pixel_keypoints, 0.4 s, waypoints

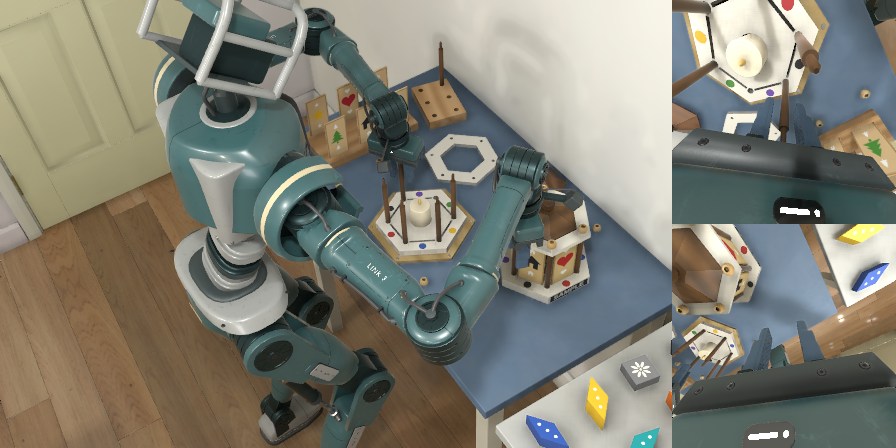R 320 49 1482, 12 66 74, 14 73 -67, 36. L 143 -110 1834, 19 55 81, -86 -31 41, 28. Base. Camera 1413, -12 -66 -74

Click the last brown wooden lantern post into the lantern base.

R683471500 L556365494552412495575422494 B500500500
